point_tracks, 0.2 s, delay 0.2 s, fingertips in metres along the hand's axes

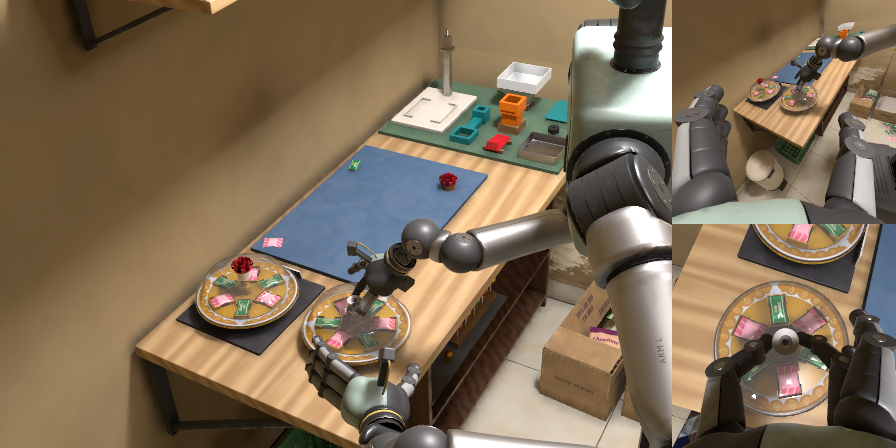R 39 159 1746, -52 56 64, 20 -65 73, 23, tips 0 -20 143, 23 78 145, 0 20 146, -23 79 144. L 41 205 1241, -11 -37 92, 97 16 18, 126, tips 0 76 145, 23 -74 147, 0 -74 147, -23 -74 147. Camera 1230, -8 -82 -57
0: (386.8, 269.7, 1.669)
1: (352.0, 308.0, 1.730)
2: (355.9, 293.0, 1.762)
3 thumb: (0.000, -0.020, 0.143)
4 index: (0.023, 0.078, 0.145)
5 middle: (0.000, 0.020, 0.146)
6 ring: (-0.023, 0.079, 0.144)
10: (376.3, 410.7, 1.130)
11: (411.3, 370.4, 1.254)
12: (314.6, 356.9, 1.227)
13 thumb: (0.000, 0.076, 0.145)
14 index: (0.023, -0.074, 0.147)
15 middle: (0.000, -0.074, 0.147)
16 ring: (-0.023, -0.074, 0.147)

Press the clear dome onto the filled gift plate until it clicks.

0: (386.3, 270.5, 1.670)
1: (352.0, 308.9, 1.732)
2: (355.9, 293.5, 1.764)
3 thumb: (0.000, -0.020, 0.142)
4 index: (0.023, 0.079, 0.145)
5 middle: (0.000, 0.021, 0.146)
6 ring: (-0.023, 0.079, 0.143)
10: (374.7, 410.4, 1.131)
11: (409.9, 370.1, 1.255)
12: (313.2, 356.8, 1.228)
